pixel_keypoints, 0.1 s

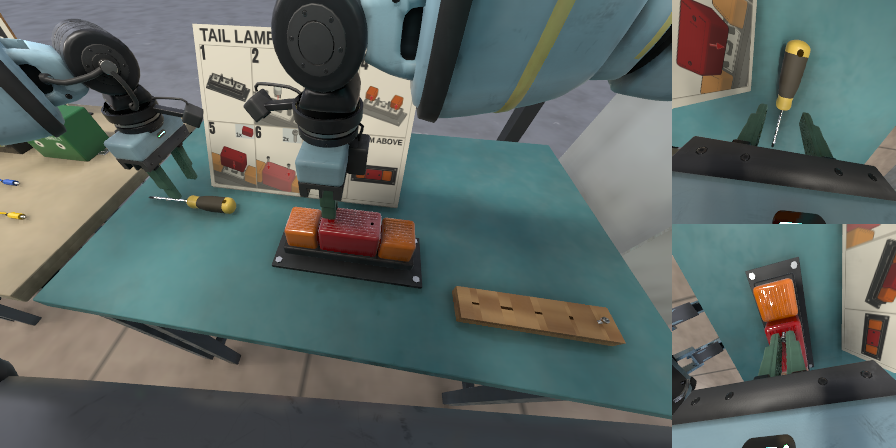R -9 -26 353, -1 61 79, 16 -78 61, 8. L -300 -80 466, 0 62 79, -18 77 -61, 46. Base. Head 4 52. Camera 385, 0 -62 -79

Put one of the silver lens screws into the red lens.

R492367513491484514495467506
